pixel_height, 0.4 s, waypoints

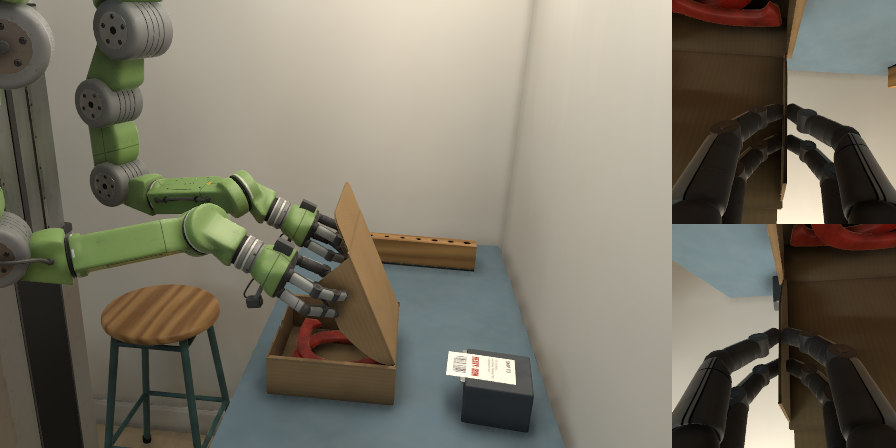R 14 479 931, 90 42 -15, 17 -1 99, 0, tips 18 -9 146, 18 5 145, -18 8 146, -18 -6 146. L 46 479 1154, 91 42 -8, 8 2 100, 0, tips 18 7 147, 18 -6 146, -18 -7 146, -18 7 146. Base. Camera 670, 1 35 94, 100 -3 0

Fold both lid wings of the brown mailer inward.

R320315158497502470500t500512494i500489494m500483492r500515493 L337263158496499470500t500487494i500514493m500516492r500485493 B500500500
